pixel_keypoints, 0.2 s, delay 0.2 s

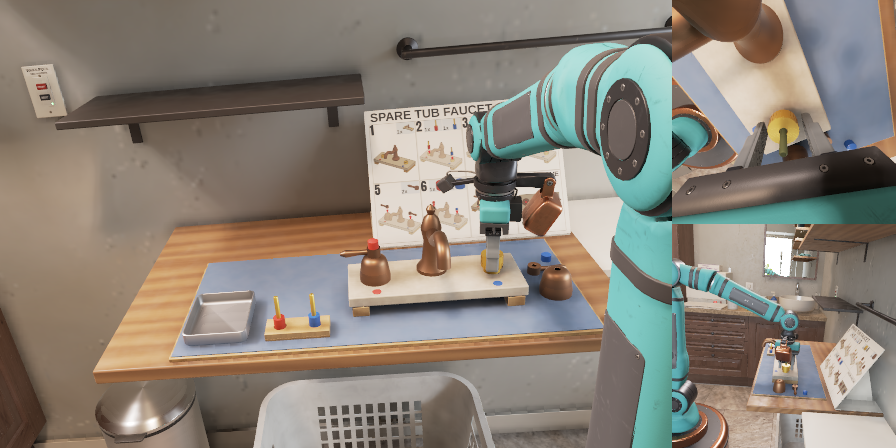R 279 58 1030, 8 89 44, 22 -45 87, 48. Camera 1364, -9 -90 -44

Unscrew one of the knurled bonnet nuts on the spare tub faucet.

R656455500638556517670539483
